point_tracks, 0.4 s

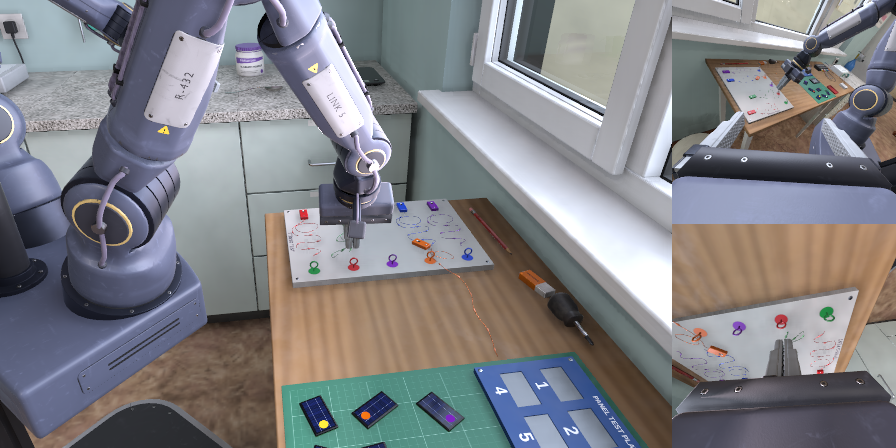R 28 27 849, -2 61 79, -100 3 -5, 1. L -277 -269 956, 72 62 -32, -51 16 -84, 110. Camera 500, 0 -86 -50
0: (355.1, 192.5, 0.753)
1: (357.6, 238.7, 0.849)
2: (345.3, 239.2, 0.848)
10: (151.8, 49.8, 0.994)
11: (162.3, 79.1, 0.901)
12: (214.1, 84.4, 1.010)

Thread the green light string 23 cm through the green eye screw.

0: (310.8, 198.6, 0.732)
1: (321.0, 247.1, 0.826)
2: (308.6, 246.7, 0.827)
10: (151.7, 49.8, 0.994)
11: (162.2, 79.1, 0.901)
12: (214.0, 84.4, 1.011)
